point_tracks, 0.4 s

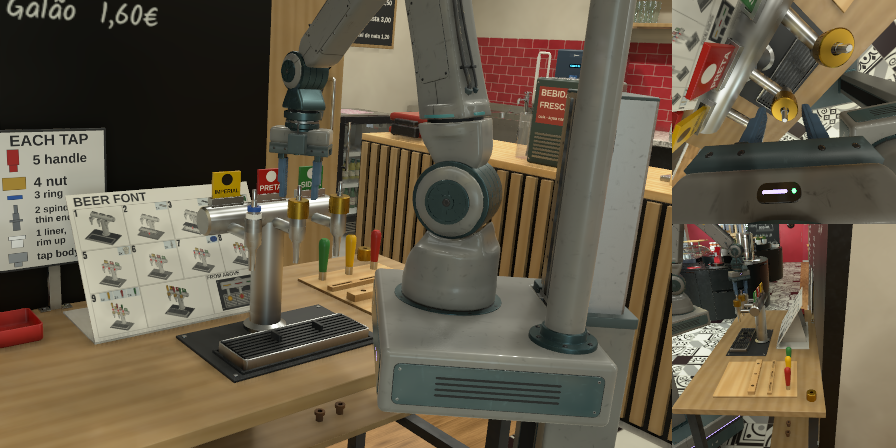R -71 -61 1324, -6 97 24, 98 10 -15, 50. Base. Camera 581, 6 -97 -24
0: (301.1, 127.4, 1.295)
1: (279.9, 189.0, 1.329)
2: (315.9, 192.5, 1.319)
base: (0.000, 0.000, 0.000)

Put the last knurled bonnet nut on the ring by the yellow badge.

0: (275.8, 87.2, 1.289)
1: (255.2, 150.1, 1.323)
2: (291.2, 153.3, 1.313)
